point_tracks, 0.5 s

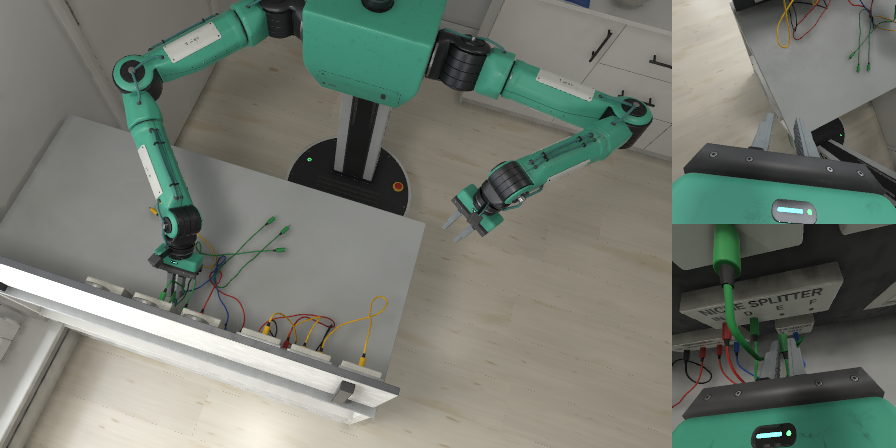R -410 174 1310, -23 86 45, -96 -29 7, 12. L 286 17 1255, -41 51 76, -61 -77 19, 31. Base. Camera 1468, 6 -39 -92
0: (178.3, 251.9, 1.256)
1: (179.9, 293.2, 1.309)
2: (168.3, 289.5, 1.311)
10: (483.0, 203.4, 1.164)
11: (445.6, 221.8, 1.260)
12: (459.1, 237.9, 1.250)
base: (0.000, 0.000, 0.000)

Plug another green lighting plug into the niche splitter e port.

0: (174.4, 254.1, 1.245)
1: (174.0, 294.9, 1.299)
2: (166.7, 292.5, 1.301)
10: (482.9, 203.3, 1.164)
11: (445.6, 221.7, 1.260)
12: (459.1, 237.8, 1.250)
